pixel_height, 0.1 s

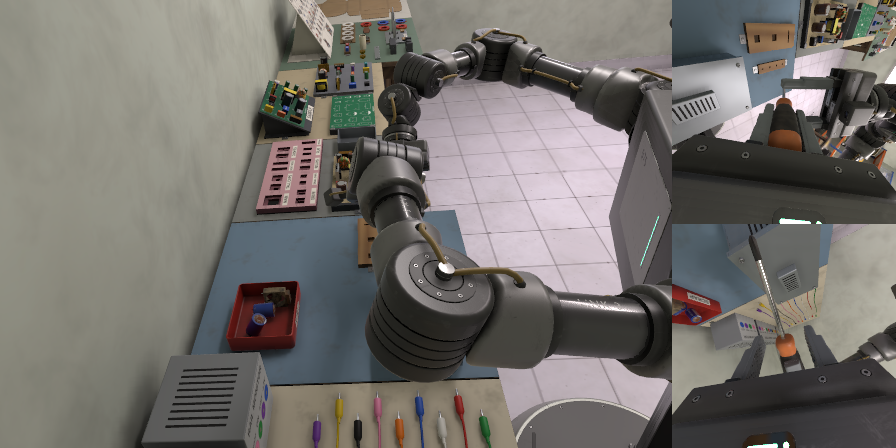R 67 570 785, -9 56 -82, 97 -12 -19, 55. L 59 546 754, 21 71 68, 21 -71 68, 29. Camera 782, -6 61 79, 100 10 0

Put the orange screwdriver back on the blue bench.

R399203212500500500460 L396203236500500500472
